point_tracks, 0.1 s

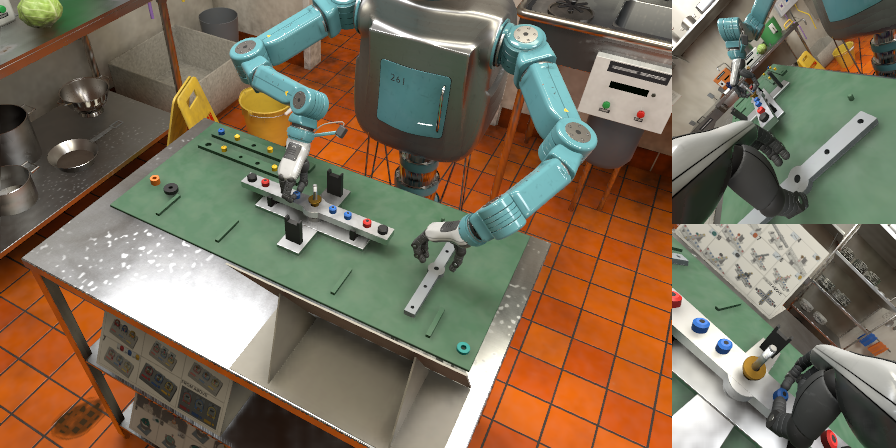R -97 -66 1383, 1 74 68, -49 59 -64, 5, tips 19 32 107, 19 60 109, 7 45 63. L 224 79 1258, -2 72 70, 86 36 -36, 50, tips 15 -14 125, 21 -79 126, 4 -79 126. Base. Camera 978, 1 -72 -70
0: (291.6, 154.6, 1.302)
1: (297.4, 192.6, 1.391)
2: (291.8, 198.5, 1.375)
3: (0.019, 0.032, 0.107)
4: (0.019, 0.060, 0.109)
5: (0.007, 0.045, 0.063)
10: (445.9, 219.6, 1.175)
11: (452.7, 265.6, 1.246)
12: (423.0, 253.2, 1.271)
13: (0.015, -0.014, 0.125)
14: (0.021, -0.079, 0.126)
15: (0.004, -0.079, 0.126)
base: (0.000, 0.000, 0.000)

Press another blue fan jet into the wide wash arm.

0: (291.7, 159.1, 1.311)
1: (296.9, 196.9, 1.399)
2: (292.5, 201.7, 1.386)
3: (0.020, 0.053, 0.094)
4: (0.023, 0.038, 0.093)
10: (445.9, 219.8, 1.175)
11: (452.7, 265.8, 1.246)
12: (422.9, 253.3, 1.271)
13: (0.015, -0.014, 0.124)
14: (0.022, -0.079, 0.126)
